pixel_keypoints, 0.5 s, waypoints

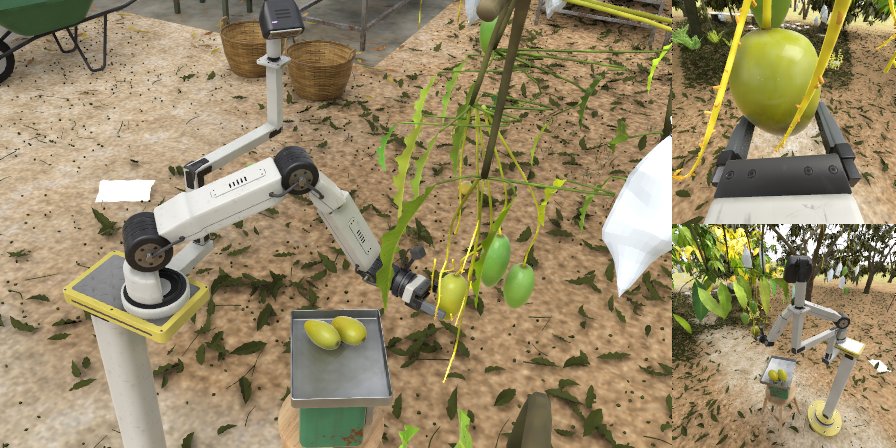R 243 179 1429, 83 42 -38, -52 32 -79, 68. Camera 1618, 3 -81 -59

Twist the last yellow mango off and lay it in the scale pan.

R562583499616609496603630503
